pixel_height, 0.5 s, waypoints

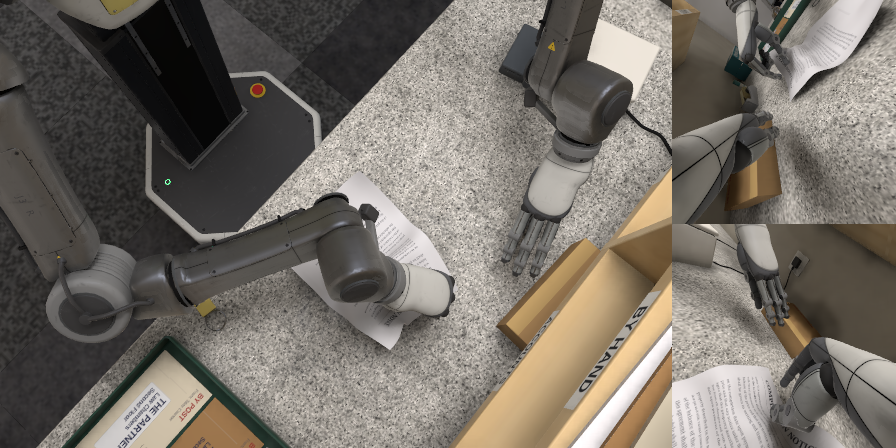R 130 892 97, 2 100 -1, 98 -2 -21, 16, tips 15 28 134, 16 73 136, 7 47 80, -11 43 71. L 339 891 231, 32 94 -9, 50 -9 86, 40, tips 30 -104 101, 29 -155 105, 5 -166 110, -19 -156 105. Camera 953, -1 97 23, 100 1 0

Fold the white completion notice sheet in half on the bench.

R417292040500499500501t500500500i500500500m500500500r500500500 L542210061500500500499t500500501i499501501r500500500
